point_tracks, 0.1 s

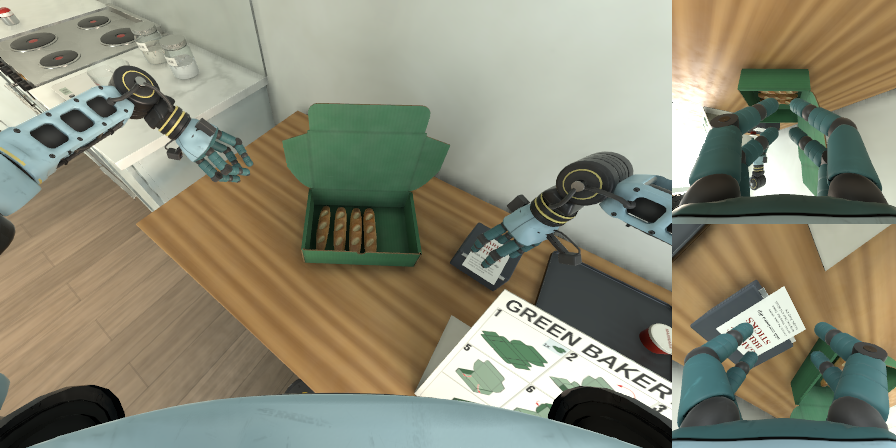R 341 57 570, -16 56 81, -92 21 -32, 63, tips 19 -40 131, 19 40 131, -19 39 131, -19 -39 131. L -215 -123 602, 62 46 64, 5 -83 56, 11, tips 19 14 131, 19 -14 131, -19 -14 131, -19 13 131. Base. Head 0 56. Camera 642, 0 -56 -83
0: (538.6, 217.1, 0.472)
1: (508.7, 245.0, 0.583)
2: (480.3, 254.5, 0.556)
3: (0.019, -0.040, 0.131)
4: (0.019, 0.040, 0.131)
5: (-0.019, 0.039, 0.131)
6: (-0.019, -0.039, 0.131)
10: (188.3, 132.3, 0.526)
11: (241.4, 163.6, 0.611)
12: (238.0, 173.5, 0.593)
13: (0.019, 0.014, 0.131)
14: (0.019, -0.014, 0.131)
15: (-0.019, -0.014, 0.131)
16: (-0.019, 0.013, 0.131)
base: (0.000, 0.000, 0.000)
head: (0.002, 0.977)

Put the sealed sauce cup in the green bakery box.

0: (590.2, 235.2, 0.454)
1: (549.7, 258.5, 0.567)
2: (526.0, 274.6, 0.536)
5: (-0.019, 0.040, 0.131)
6: (-0.019, -0.040, 0.131)
10: (188.4, 132.3, 0.526)
11: (241.5, 163.6, 0.611)
12: (238.1, 173.5, 0.593)
14: (0.019, -0.014, 0.132)
16: (-0.019, 0.014, 0.131)
